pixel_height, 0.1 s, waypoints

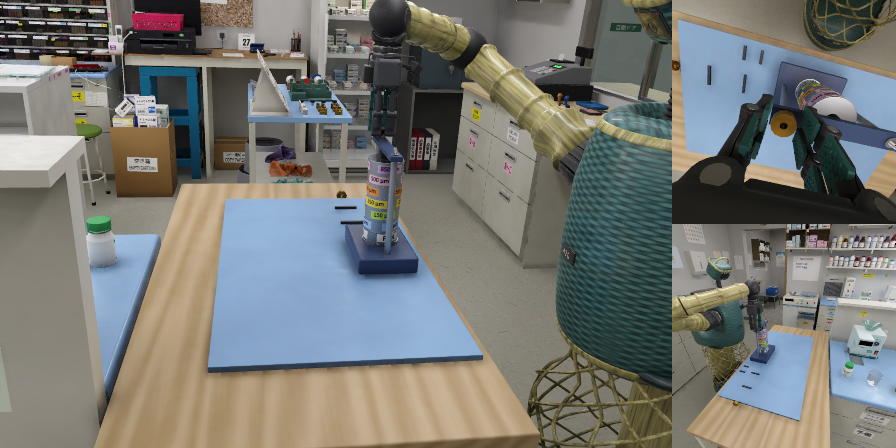R 113 283 1309, -1 100 0, 8 0 -100, 36. Base. Camera 581, 2 37 93, 100 -4 0

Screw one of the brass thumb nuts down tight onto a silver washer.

R380125298500492499486 B500500500
